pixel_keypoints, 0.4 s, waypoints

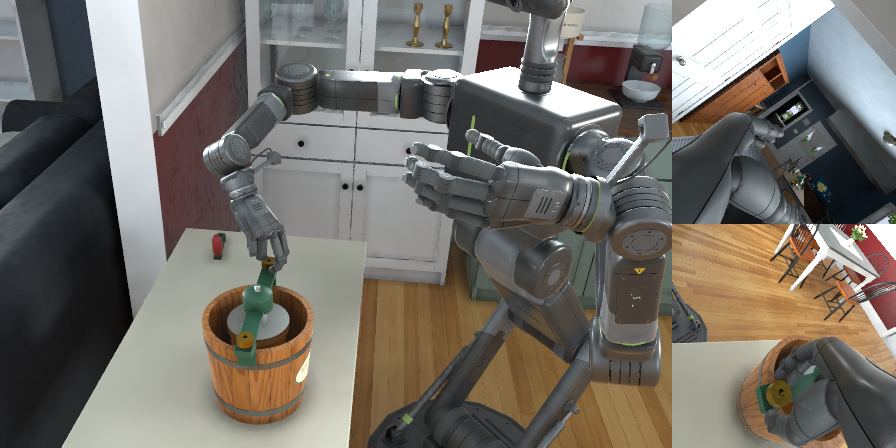R -137 72 1312, -4 86 50, 68 39 -63, 36, tips 15 21 124, 24 72 125, 6 73 125, -10 40 66, -21 39 59. L 125 -86 727, -73 -49 48, 64 -26 72, 96, tips 15 12 123, 21 -106 124, 4 -106 125, -13 -107 122, -28 -104 102. Base. Camera 964, 4 -87 -50

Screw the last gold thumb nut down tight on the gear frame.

R431475499420549490443556509t500500500i500499500m500500500r500499499l500500500 L707458500637370500583398500 B500501500
